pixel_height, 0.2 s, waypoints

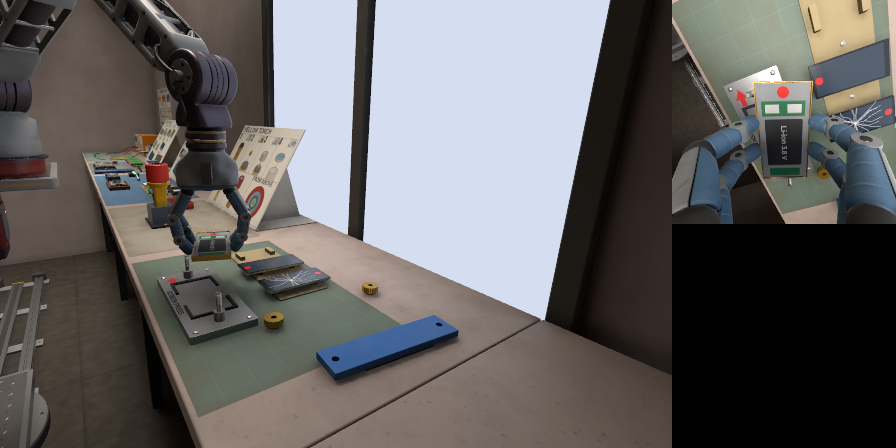R -200 198 583, 0 100 0, 96 0 28, 53, tips 18 -34 146, 18 35 146, -18 34 146, -18 -34 146. Base. Camera 290, 1 27 96, 100 -3 0

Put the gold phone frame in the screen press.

R201262066499468499485t500512498i500482496m500482496r500517497 B500500500
